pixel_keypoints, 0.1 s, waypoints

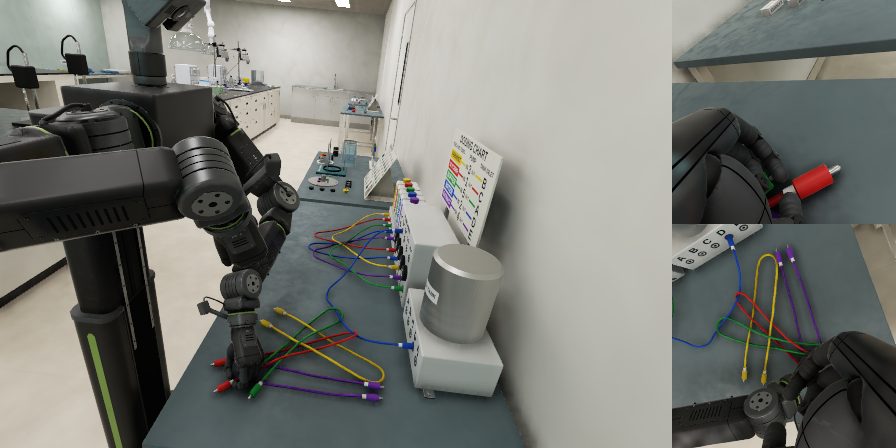R -136 18 568, -22 -11 97, 33 93 18, 11, tips 15 23 90, 14 56 92, 5 37 62, -8 34 55, -18 33 50. L -216 333 733, -35 92 17, -64 -37 67, 4, tips 15 -27 90, 15 -51 91, 5 -36 62, -8 -34 55, -18 -33 50. Base. Camera 628, 9 -91 -41

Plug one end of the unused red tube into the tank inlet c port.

R414534500412500499420530501t500500501i500500500m500501501r500500500l501500500 L413666504395736501398745507t500496499i500504499m500500499r500500499l501500499 B500500500
